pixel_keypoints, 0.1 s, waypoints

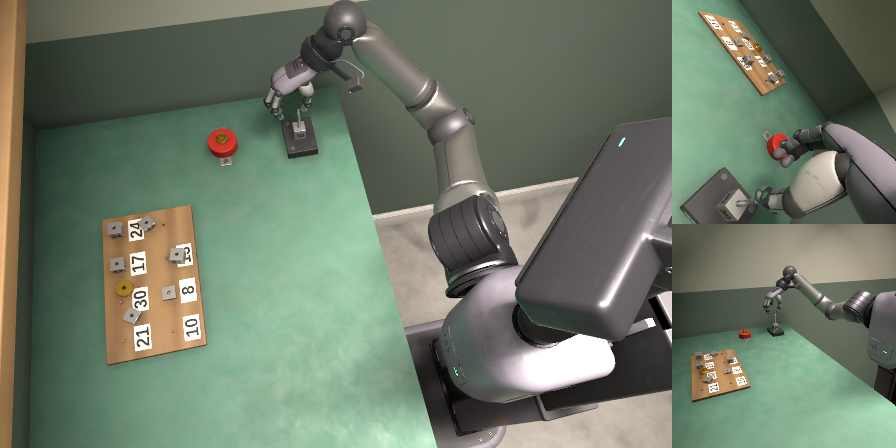R -84 -216 947, -6 43 90, -96 24 -17, 33, tips 13 17 104, 20 62 105, 6 62 105, -9 34 55. Base. Camera 902, 5 -41 -91

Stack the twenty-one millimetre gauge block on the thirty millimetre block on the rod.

R420306464439359473412381464t500500500i500500500m500500500r500500499 B500500500
